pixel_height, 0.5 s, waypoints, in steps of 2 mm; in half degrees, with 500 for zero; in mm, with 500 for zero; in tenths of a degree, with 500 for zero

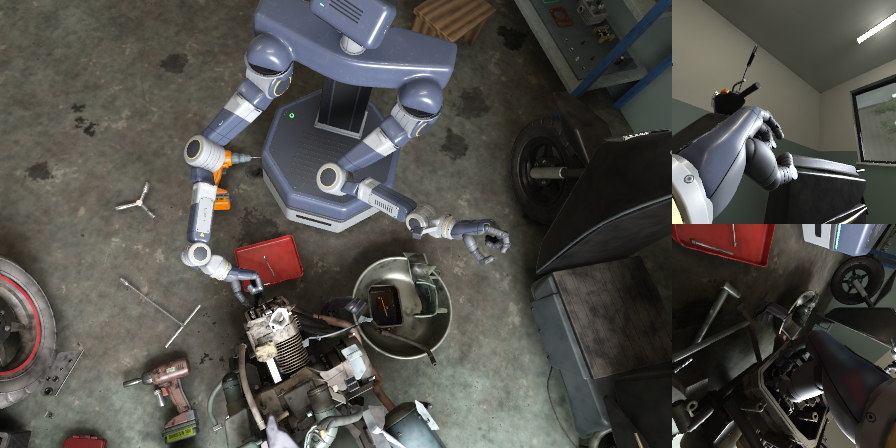R -100 1350 271, 39 43 -81, 75 36 55, 15, tips 15 32 124, 24 62 125, 6 62 125, -10 40 66, -22 39 59. L 511 964 315, 57 -4 -82, -40 86 -32, 12, tips 18 -28 106, 17 -66 108, 6 -43 74, -10 -40 66, -22 -39 60. Base. Camera 1641, 10 92 37, 99 -11 0

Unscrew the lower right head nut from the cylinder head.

R253301144549554398501t500500500i499501500m500500500r500500500l501500500 L500257338500500500501t500500500i500500500m500499499r500500500l500500500 B500500500
